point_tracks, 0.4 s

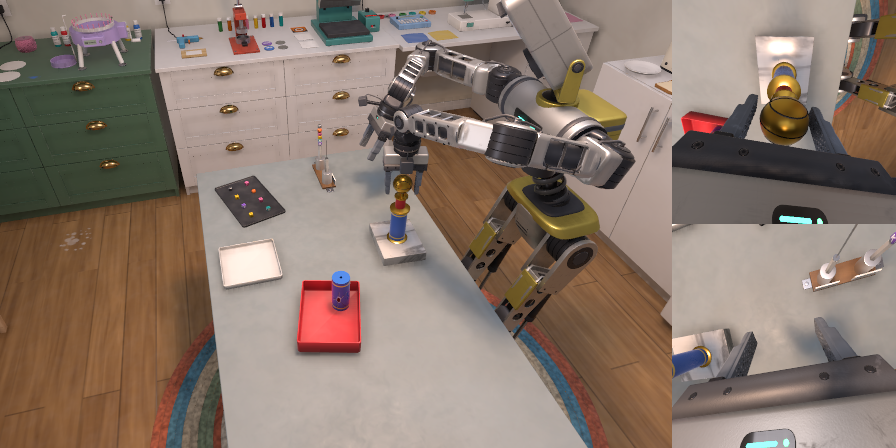R 98 -230 1539, -43 76 50, -23 -62 75, 76. L 178 -94 1343, 0 77 64, 100 0 0, 66. Base. Camera 1787, 0 -77 -64
0: (385.1, 114.8, 1.480)
1: (371.1, 156.5, 1.503)
2: (362.4, 140.6, 1.575)
10: (405.1, 149.4, 1.266)
11: (417.1, 188.1, 1.343)
12: (385.0, 187.9, 1.343)
base: (0.000, 0.000, 0.000)

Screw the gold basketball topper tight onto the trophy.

10: (405.1, 149.4, 1.266)
11: (409.4, 187.5, 1.345)
12: (392.4, 188.4, 1.341)
